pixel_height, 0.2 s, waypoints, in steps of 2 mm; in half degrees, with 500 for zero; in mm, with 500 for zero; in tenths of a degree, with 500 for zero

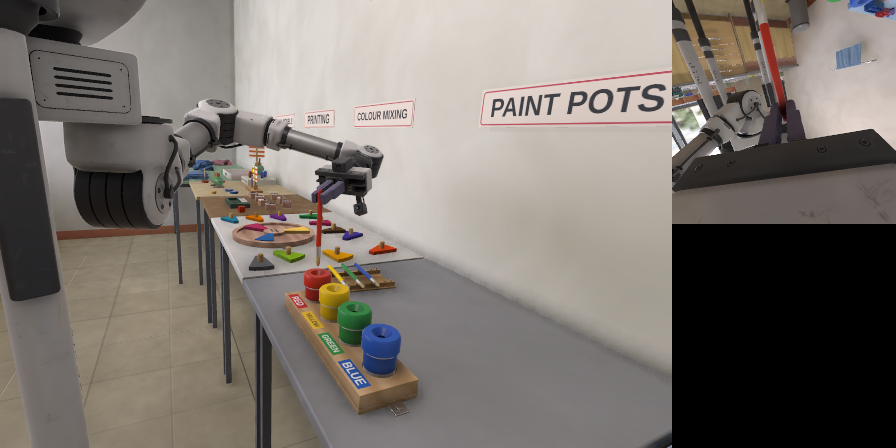R -23 113 693, -45 26 -86, 88 0 -47, 9. Base. Camera 1130, 1 23 97, 100 -5 0

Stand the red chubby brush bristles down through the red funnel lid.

R320200505500500500498 B500500500
